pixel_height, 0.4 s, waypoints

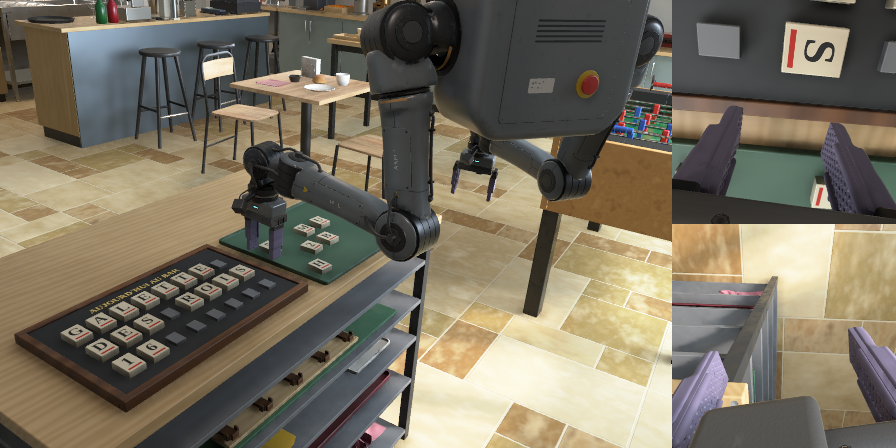R 428 630 1687, -2 100 7, 93 5 -37, 94. L -134 617 1237, -1 100 0, -77 0 63, 60. Base. Camera 688, 2 41 91, 100 -5 0

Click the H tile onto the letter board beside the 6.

R471191058 L319250051501504499500 B500500500
